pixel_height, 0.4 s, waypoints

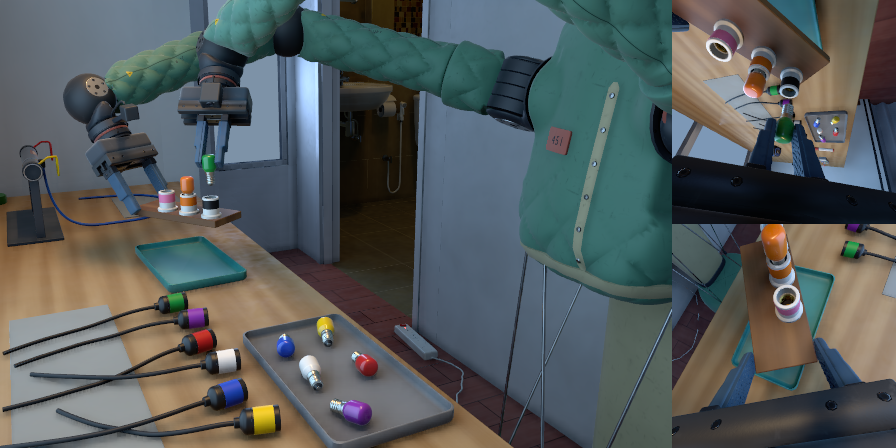R -323 268 1091, 51 82 -27, -47 0 -88, 69. L -200 179 1012, -3 79 -61, 100 0 -5, 20. Camera 373, 0 27 96, 100 0 0

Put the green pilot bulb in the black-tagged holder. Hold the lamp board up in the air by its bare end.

R149200106500500500490 L209158194500500500480
